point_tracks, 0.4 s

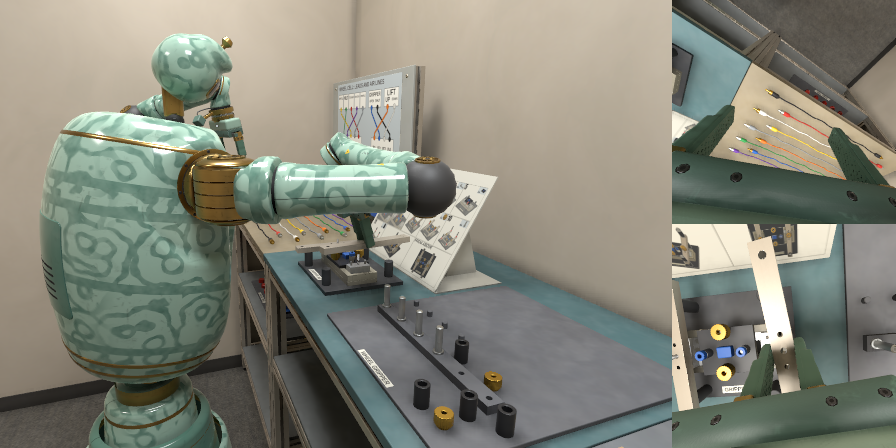R 69 37 978, 27 89 36, 46 21 -86, 24. L -305 -191 1260, 15 92 36, -65 -18 74, 110. Base. Camera 388, 0 -97 -24
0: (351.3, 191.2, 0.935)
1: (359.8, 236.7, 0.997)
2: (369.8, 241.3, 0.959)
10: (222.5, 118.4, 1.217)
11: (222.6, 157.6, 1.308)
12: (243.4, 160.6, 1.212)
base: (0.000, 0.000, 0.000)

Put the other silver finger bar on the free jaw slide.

0: (342.4, 196.6, 0.966)
1: (354.9, 241.9, 1.014)
2: (358.2, 244.2, 0.996)
10: (222.4, 118.4, 1.217)
11: (222.6, 157.6, 1.308)
12: (243.3, 160.6, 1.212)
